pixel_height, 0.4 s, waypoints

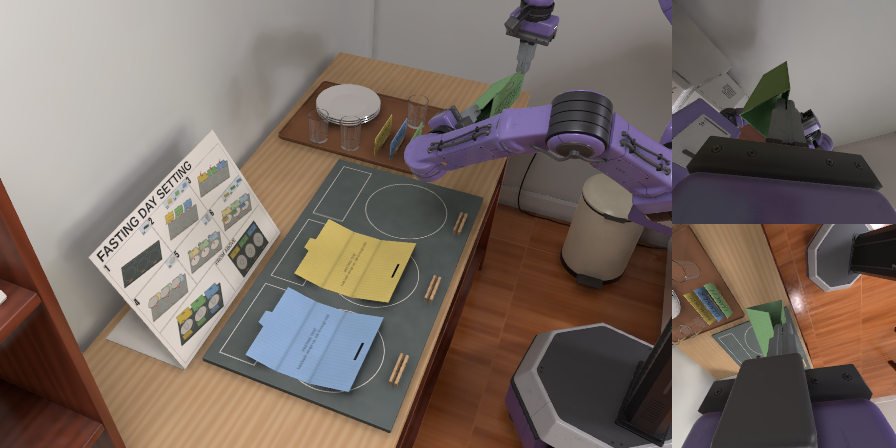R 425 747 1296, 1 100 1, 83 0 -56, 0. L 299 798 1187, 56 3 83, -54 -74 40, 0. Base. Camera 1094, 0 69 72, 100 0 0

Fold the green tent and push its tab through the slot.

R522065347500501500499 L472111297502500503499
